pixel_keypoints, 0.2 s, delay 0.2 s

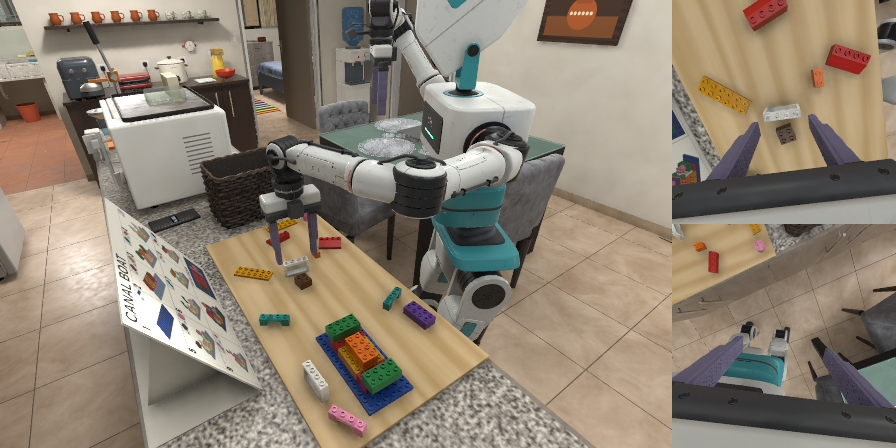R 128 -359 1089, 3 85 52, -2 -52 85, 128. L -97 72 886, 4 86 52, 91 -24 33, 77. Base. Camera 601, -3 -85 -52

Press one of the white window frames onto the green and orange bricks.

R543257500 L454478511476533511439548512 B500500500
